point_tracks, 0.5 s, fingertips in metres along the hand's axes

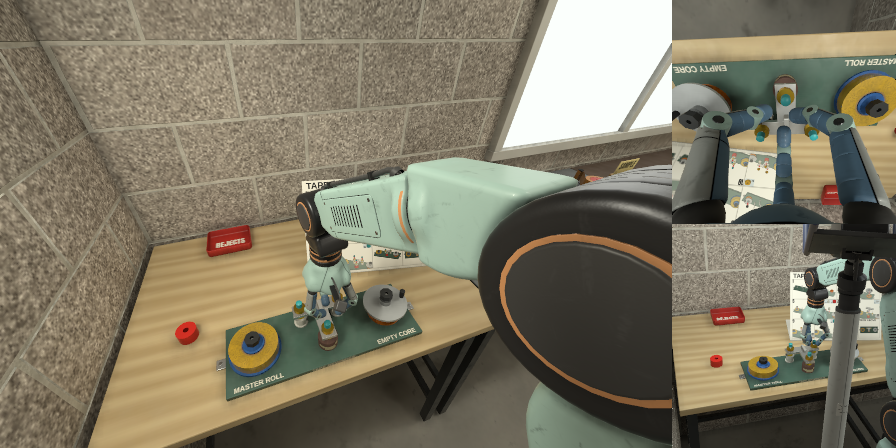R -18 183 576, 0 82 58, -97 -13 19, 20, tips 0 -24 145, 13 8 144, -13 8 144. Base. Camera 619, 0 -81 -58
0: (325.3, 267.0, 0.507)
1: (335.8, 308.3, 0.572)
2: (317.9, 304.8, 0.580)
3 thumb: (0.000, -0.024, 0.145)
4 index: (0.013, 0.008, 0.144)
5 middle: (-0.013, 0.008, 0.144)
base: (0.000, 0.000, 0.000)

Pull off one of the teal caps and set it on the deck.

0: (325.6, 266.9, 0.507)
1: (338.0, 308.5, 0.571)
2: (316.0, 304.3, 0.581)
3 thumb: (0.000, -0.022, 0.147)
4 index: (0.020, 0.012, 0.146)
5 middle: (-0.020, 0.012, 0.146)
